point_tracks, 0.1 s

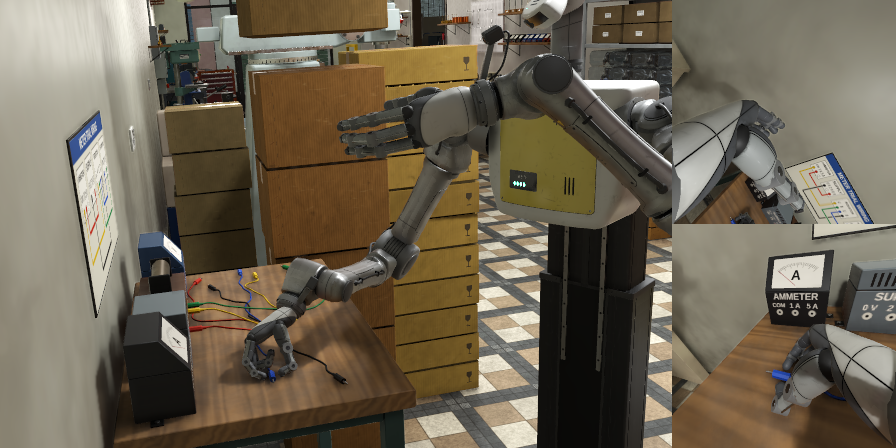R -127 306 1367, 20 90 -39, -97 12 -22, 12, tips 16 31 122, 18 70 124, 7 47 80, -11 44 72. L 50 -158 994, -80 -4 60, 54 -47 69, 104, tips 9 10 133, 25 -112 135, 7 -113 135, -11 -113 131. Base. Camera 656, -6 -96 -27
0: (262.2, 318.9, 1.414)
1: (279.5, 374.7, 1.370)
2: (263.9, 377.4, 1.363)
3: (0.016, 0.031, 0.122)
4: (0.018, 0.070, 0.124)
5: (0.007, 0.047, 0.080)
6: (-0.011, 0.044, 0.072)
10: (443.2, 109.5, 0.922)
11: (390.1, 99.7, 1.037)
12: (346.8, 130.7, 0.951)
13: (0.009, 0.010, 0.133)
14: (0.025, -0.112, 0.135)
15: (0.007, -0.113, 0.135)
16: (-0.011, -0.113, 0.131)
base: (0.000, 0.000, 0.000)

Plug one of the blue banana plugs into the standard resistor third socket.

0: (262.3, 319.6, 1.414)
1: (279.2, 375.5, 1.371)
2: (264.4, 378.1, 1.364)
3: (0.016, 0.032, 0.123)
4: (0.018, 0.068, 0.124)
5: (0.007, 0.047, 0.081)
6: (-0.011, 0.043, 0.072)
10: (442.9, 109.3, 0.922)
11: (389.8, 99.6, 1.037)
12: (346.7, 130.7, 0.951)
